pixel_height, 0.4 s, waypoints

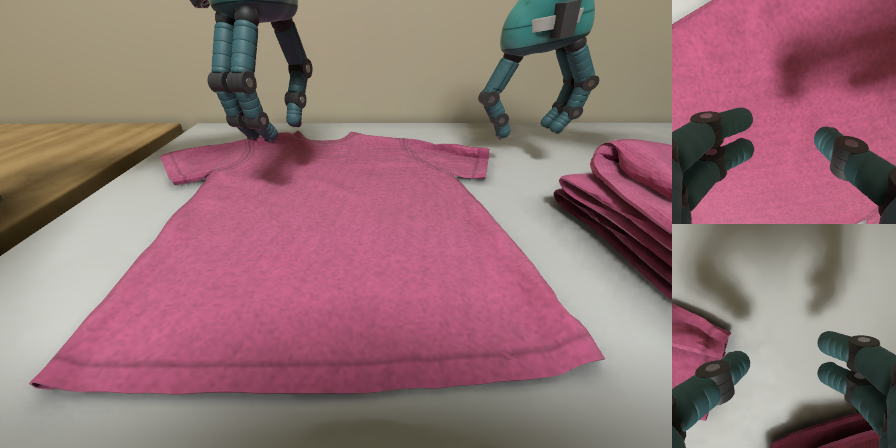R 263 103 395, 22 98 2, 97 -21 -7, 45, tips 0 -31 145, 12 30 147, -12 30 147. L -63 78 315, 6 100 -2, 48 -1 88, 40, tips 0 29 146, 12 -28 146, -12 -28 147. Base. Head 0 34. Camera 160, 0 56 83, 100 0 0

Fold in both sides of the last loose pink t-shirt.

R492120057501516512501t500500500i500500500m500500500 L410146089497554506501t500501500i500501500m500500500
